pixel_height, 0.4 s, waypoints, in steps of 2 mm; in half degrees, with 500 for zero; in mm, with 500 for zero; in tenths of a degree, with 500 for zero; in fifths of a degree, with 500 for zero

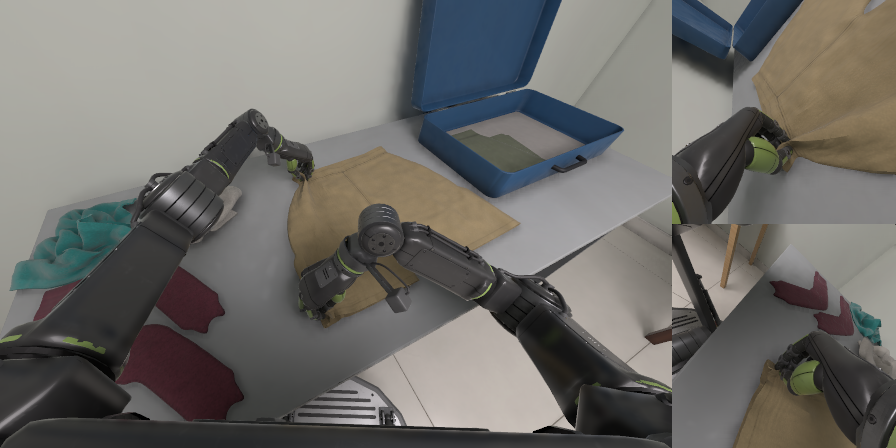R -22 491 185, 2 100 1, -94 2 -35, 0, tips 13 51 119, 23 56 125, 4 58 125, -12 53 122, -28 55 109. L -106 492 600, -3 100 9, -90 1 -43, 0, tips 17 -45 121, 20 -60 125, 3 -57 125, -12 -54 122, -28 -55 109. Base. Head 1 50. Camera 1273, 0 77 64, 100 0 0

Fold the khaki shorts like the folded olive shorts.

R325304404500500500500t508528481i496478489m501487494r500499499l501499500 L301171402502498503500t504467479i500525489m502512494r500500500l500500500 B500500500
